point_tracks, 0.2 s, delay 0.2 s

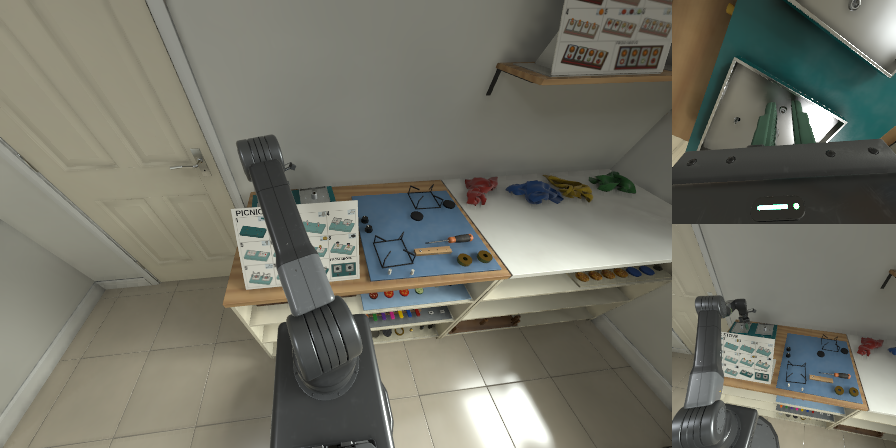R -259 -117 1069, 0 70 72, 73 49 -47, 17. Base. Head -6 46. Camera 759, 0 -69 -72
0: (275.9, 177.4, 0.983)
1: (278.3, 196.8, 1.078)
2: (283.0, 200.2, 1.061)
base: (0.000, 0.000, 0.000)
head: (-0.108, 0.802)

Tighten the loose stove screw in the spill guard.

0: (275.6, 177.2, 0.982)
1: (278.4, 198.5, 1.068)
2: (282.6, 198.2, 1.069)
